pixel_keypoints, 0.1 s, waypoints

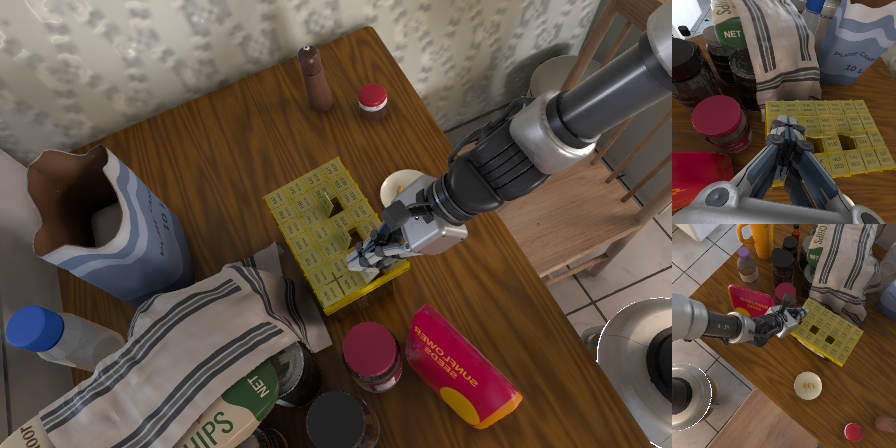R 45 52 692, -58 48 65, -21 -87 45, 0. Camera 858, -14 -43 -89

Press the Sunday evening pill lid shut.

R592493524537564520534542523
